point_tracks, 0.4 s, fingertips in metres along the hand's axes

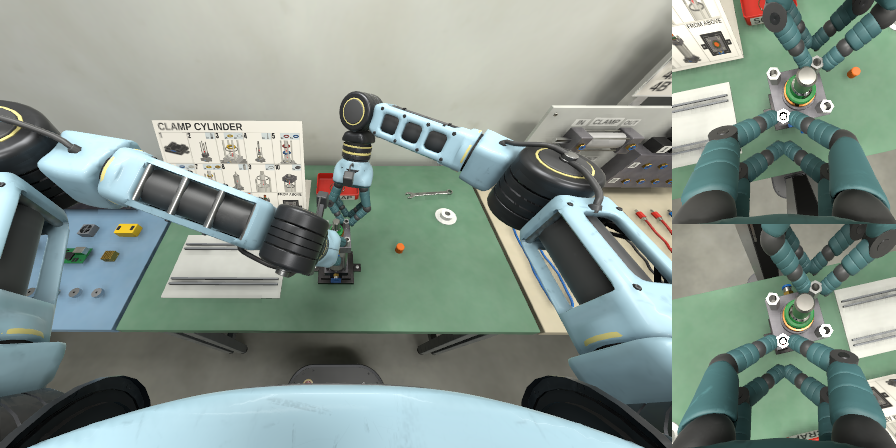R 27 -18 539, -10 88 47, -98 -18 13, 8, tips 18 -13 130, 19 11 130, -19 6 128, -19 -5 129. L -26 53 490, 10 16 98, 97 18 -13, 7, tips 19 11 129, 19 -12 130, -19 -5 128, -19 6 128. Base. Head 0 54. Camera 620, 0 -58 -81
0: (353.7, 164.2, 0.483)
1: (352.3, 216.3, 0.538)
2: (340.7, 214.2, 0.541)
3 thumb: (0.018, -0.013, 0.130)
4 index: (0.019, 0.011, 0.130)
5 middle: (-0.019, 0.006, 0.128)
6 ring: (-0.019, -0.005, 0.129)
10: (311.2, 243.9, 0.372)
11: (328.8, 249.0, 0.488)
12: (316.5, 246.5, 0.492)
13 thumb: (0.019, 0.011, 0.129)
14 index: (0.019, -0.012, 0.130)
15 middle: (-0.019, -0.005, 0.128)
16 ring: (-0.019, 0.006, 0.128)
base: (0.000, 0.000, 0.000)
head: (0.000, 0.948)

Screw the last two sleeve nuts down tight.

0: (368.7, 169.0, 0.474)
1: (353.2, 218.7, 0.533)
2: (346.4, 214.3, 0.541)
3 thumb: (0.018, 0.002, 0.124)
4 index: (0.019, -0.010, 0.119)
5 middle: (-0.019, -0.011, 0.118)
6 ring: (-0.019, 0.013, 0.119)
10: (293.2, 235.9, 0.380)
11: (322.4, 248.9, 0.488)
12: (315.5, 243.6, 0.495)
13 thumb: (0.019, -0.003, 0.123)
14 index: (0.019, 0.012, 0.118)
15 middle: (-0.019, 0.013, 0.118)
16 ring: (-0.019, -0.011, 0.118)
